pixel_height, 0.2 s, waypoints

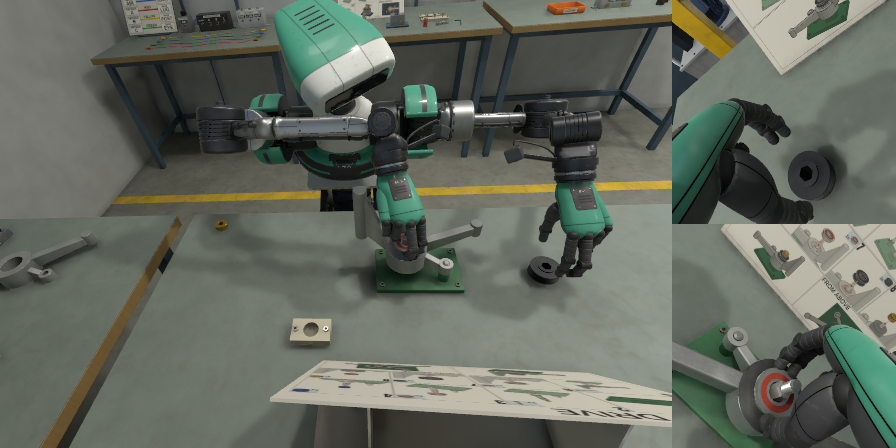R 94 482 447, 1 100 0, 19 0 -98, 46, tips 15 15 124, 24 75 126, 6 75 125, -10 43 56, -22 42 51. L 364 508 417, 1 100 0, -2 0 100, 70, tips 15 -4 125, 24 -88 125, 7 -89 126, -10 -40 66, -21 -39 59. Base. Camera 573, -6 69 72, 100 9 0

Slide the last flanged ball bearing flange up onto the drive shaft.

R406239093500500500501t500499500i500501500m500501500r500500500l501500500 L553252065500500500501t500500500i500500500m500500500r500500500l500500500
